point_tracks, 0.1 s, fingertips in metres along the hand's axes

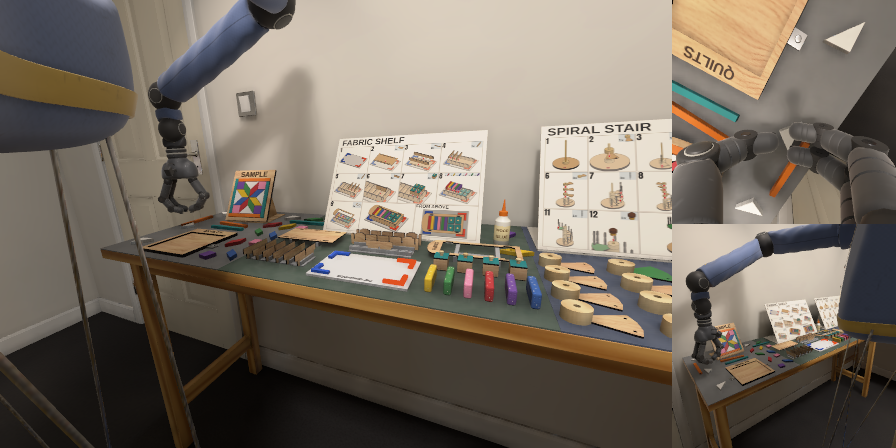R -497 -41 1006, 5 96 26, -100 5 2, 10, tips 0 -18 159, 15 15 160, -15 15 160. Camera 254, -5 -96 -26
0: (179.9, 174.7, 0.975)
1: (190.9, 210.6, 1.006)
2: (182.0, 211.0, 1.006)
3 thumb: (0.000, -0.018, 0.159)
4 index: (0.015, 0.015, 0.160)
5 middle: (-0.015, 0.015, 0.160)

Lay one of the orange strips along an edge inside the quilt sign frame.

0: (181.1, 173.7, 0.987)
1: (192.6, 209.2, 1.017)
2: (182.4, 209.6, 1.020)
3 thumb: (0.000, -0.020, 0.158)
4 index: (0.015, 0.019, 0.160)
5 middle: (-0.015, 0.019, 0.160)
